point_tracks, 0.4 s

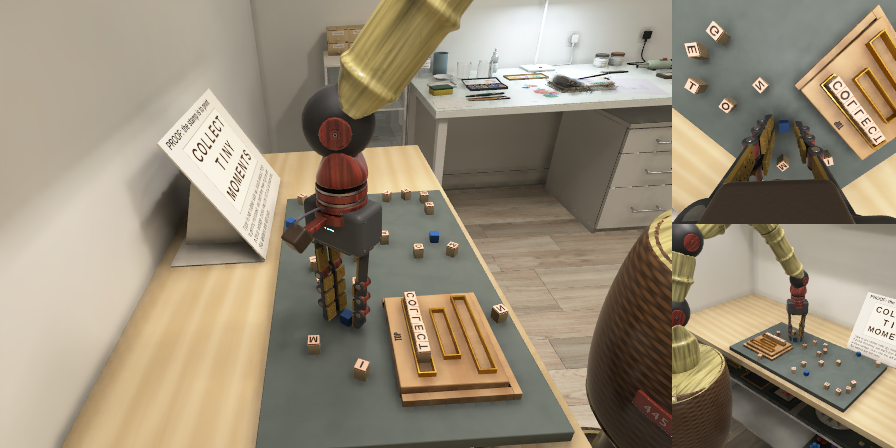R 16 123 603, 5 85 52, 78 30 -55, 32. Camera 472, -5 -85 -53
0: (342.7, 238.8, 0.540)
1: (331.9, 299.8, 0.618)
2: (360.0, 314.4, 0.589)

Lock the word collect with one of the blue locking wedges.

0: (342.5, 238.9, 0.540)
1: (340.1, 304.2, 0.609)
2: (350.9, 309.8, 0.598)
